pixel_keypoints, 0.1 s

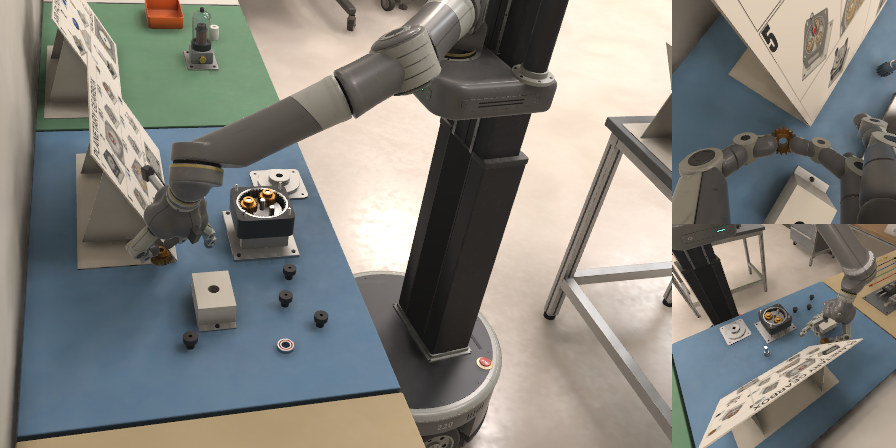R -336 47 1497, -39 52 76, 70 -37 61, 14, tips 0 -20 158, 30 98 175, 0 17 161, -30 97 175. Base. Camera 1044, 12 -79 -59

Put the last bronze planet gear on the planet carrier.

R354453498332509498339502493t500508495i500497501m500484492r500498501 B500500500
